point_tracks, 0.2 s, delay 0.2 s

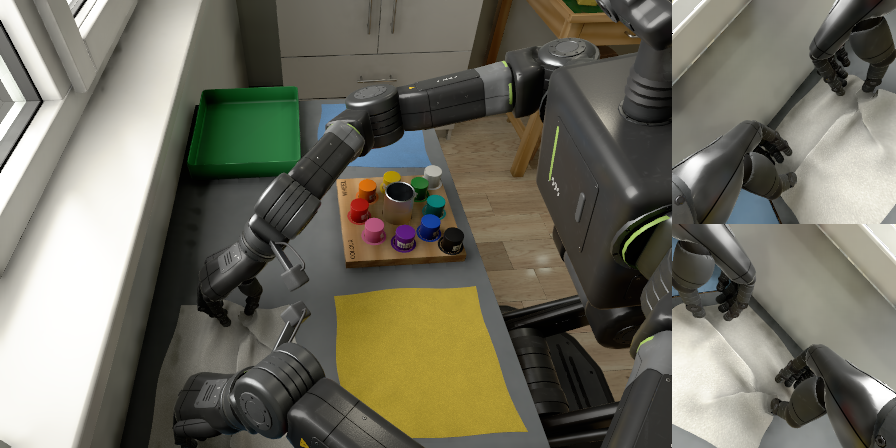R -162 143 749, -1 68 73, -95 23 -23, 24, tips 14 25 124, 22 63 129, 3 65 126, -13 68 123, -30 66 111. L -154 264 638, -1 67 74, 97 20 -17, 23, tips 15 -28 125, 23 -67 127, 4 -65 126, -13 -65 123, -29 -68 112. Base. Camera 687, 0 -67 -74
0: (221.4, 266.4, 0.661)
1: (247.5, 308.4, 0.754)
2: (220.2, 315.9, 0.744)
3: (0.014, 0.025, 0.124)
4: (0.022, 0.063, 0.129)
5: (0.003, 0.065, 0.126)
6: (-0.013, 0.068, 0.123)
7: (-0.030, 0.066, 0.111)
10: (205.0, 379.0, 0.550)
11: (236.6, 420.9, 0.635)
12: (207.8, 412.5, 0.642)
13: (0.015, -0.028, 0.125)
14: (0.023, -0.067, 0.127)
15: (0.004, -0.065, 0.126)
16: (-0.013, -0.065, 0.123)
17: (-0.029, -0.068, 0.112)
base: (0.000, 0.000, 0.000)

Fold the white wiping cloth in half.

0: (224.5, 267.7, 0.660)
1: (259.1, 307.1, 0.756)
2: (213.9, 319.7, 0.740)
3: (0.014, 0.012, 0.124)
4: (0.022, 0.081, 0.126)
5: (0.004, 0.080, 0.126)
6: (-0.013, 0.081, 0.122)
7: (-0.027, 0.083, 0.109)
10: (209.3, 377.6, 0.551)
11: (251.9, 422.9, 0.633)
12: (200.1, 407.9, 0.646)
13: (0.014, -0.011, 0.124)
14: (0.021, -0.083, 0.125)
15: (0.004, -0.082, 0.125)
16: (-0.012, -0.082, 0.122)
17: (-0.027, -0.085, 0.109)
